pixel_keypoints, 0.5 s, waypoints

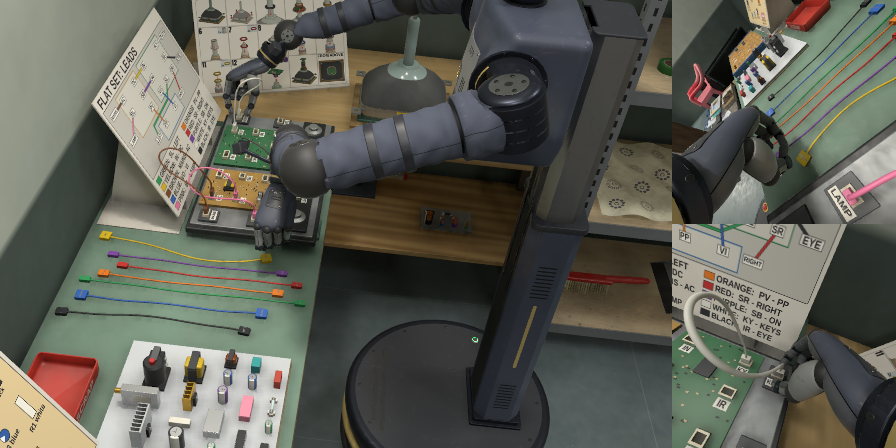R -242 -285 1955, -11 95 31, -99 -12 1, 12, tips 15 28 124, 16 66 125, 7 44 74, -10 40 66, -21 39 59. L -142 47 1599, -7 76 65, 24 -62 75, 0, tips 17 -40 106, 19 -50 108, 7 -45 63, -10 -43 56, -22 -42 51. Base. Camera 1899, 7 -75 -65

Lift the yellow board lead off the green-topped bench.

R407256500408330500399327500t500500500i500500500m500500500r500500500l500500501 L421465506426528505416536506t501494497i501506497m500500500r500500500l500500500 B500500500
